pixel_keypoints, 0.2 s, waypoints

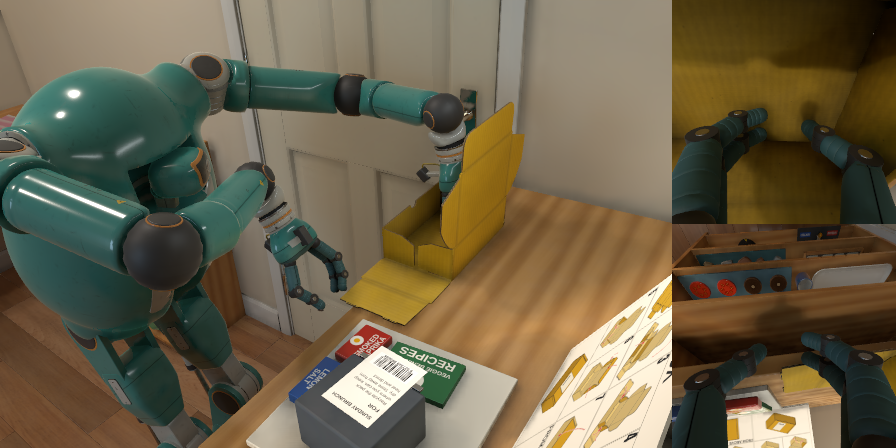R -15 123 1018, 53 82 21, 59 -54 60, 35, tips 0 -27 145, 12 26 147, -12 26 146. L 260 6 1123, 28 88 38, 61 -47 64, 35, tips 0 27 146, 12 -25 146, -12 -26 146. Base. Camera 1503, -9 -86 -51

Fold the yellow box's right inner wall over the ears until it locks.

R453547520483642509503610511t500500500i500500500m500500500 L618431506637503507623524504t500500500i500499501m500500500
